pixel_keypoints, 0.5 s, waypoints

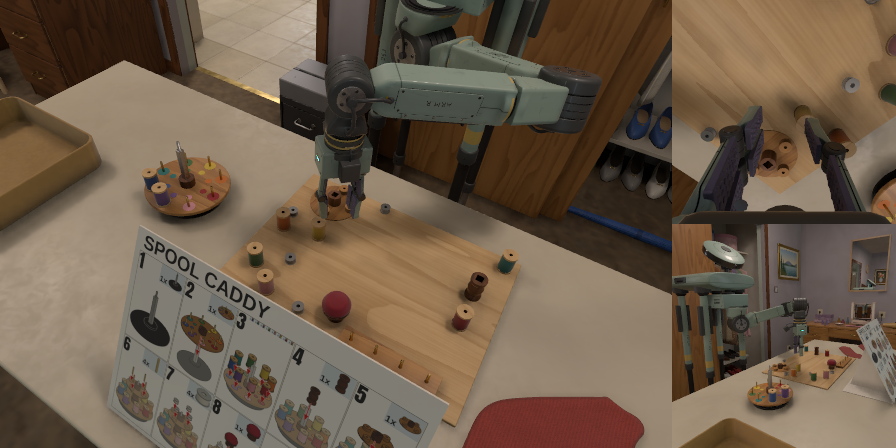R 4 -33 854, -6 68 73, -96 17 -23, 43. Base. Camera 709, 5 -68 -73

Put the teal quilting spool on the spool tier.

R619425482619495485588505484
